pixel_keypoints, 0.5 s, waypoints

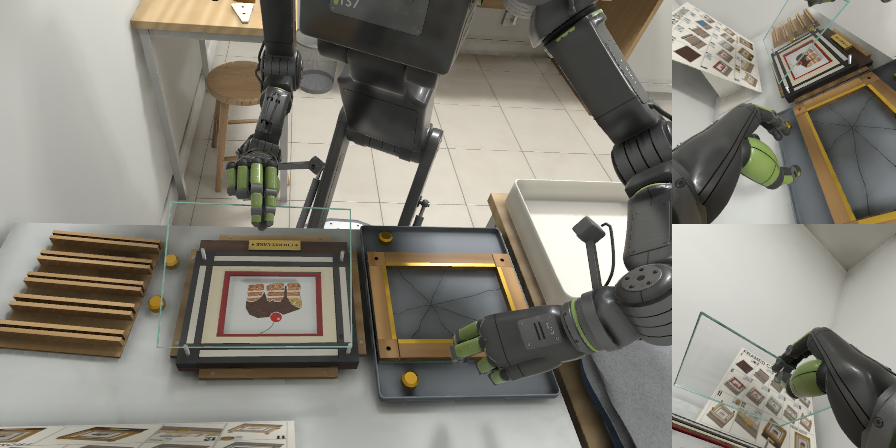R -106 -6 661, 4 86 -51, 9 -51 -86, 0, tips 15 42 123, 24 52 126, 6 53 125, -10 43 56, -22 42 51. L 202 170 622, -10 49 86, 99 -5 15, 46, tips 15 -16 125, 24 -77 126, 6 -77 125, -10 -40 66, -21 -39 59. Base. Camera 1452, 9 -66 -75

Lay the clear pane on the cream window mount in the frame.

R439418547438511536438499539t510550460i491469481m497472479r500500500l500500499 L686643500666680499624687500t500500500i500500500m500500500r500500500l500500500 B500500500
